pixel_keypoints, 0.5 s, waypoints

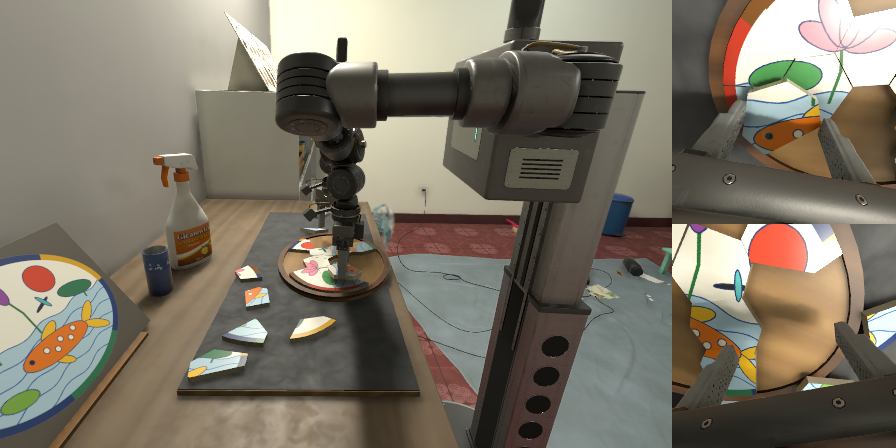R -13 15 1060, -2 94 34, -62 -28 73, 96. L 18 100 847, -2 94 34, 11 -34 94, 73. Camera 449, 2 -94 -34

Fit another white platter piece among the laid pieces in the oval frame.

R514439582521500576505484581 L509473601512528586503546607
